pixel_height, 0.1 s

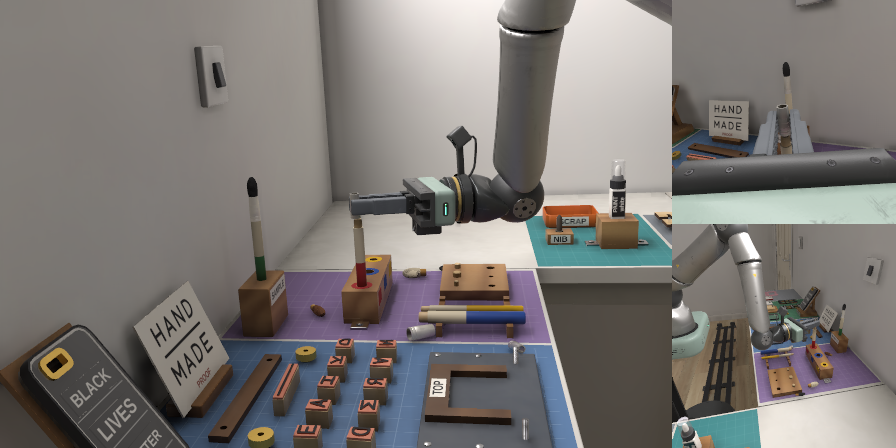R 17 210 916, -99 -3 -12, -12 0 99, 13. Base. Camera 374, -2 25 97, 100 7 0

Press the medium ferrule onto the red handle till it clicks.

R360205163500500500487 B500500500
